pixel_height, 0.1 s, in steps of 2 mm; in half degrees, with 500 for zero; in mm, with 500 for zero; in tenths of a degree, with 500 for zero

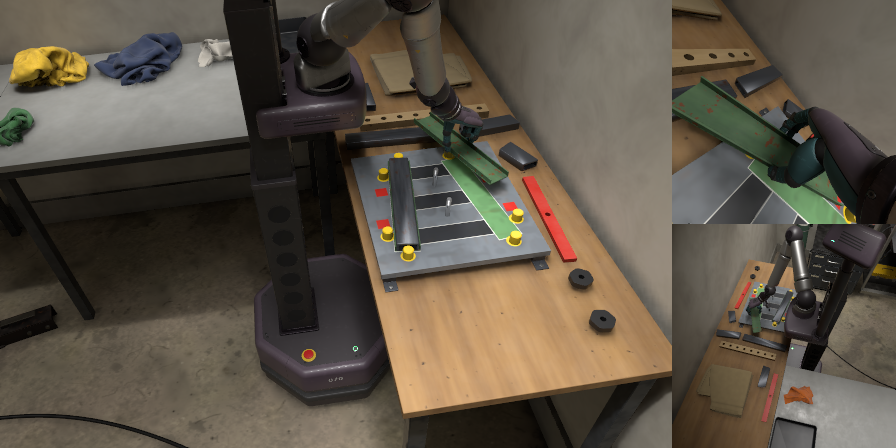R 277 864 1179, 0 100 0, 87 0 50, 53, tips 15 13 125, 23 80 125, 7 81 126, -10 43 56, -22 42 51. Base. Camera 1804, -4 70 72, 100 6 0

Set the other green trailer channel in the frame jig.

R464151470500508500485t503536491i499480496m499482495r500500500l500500500 B500500500
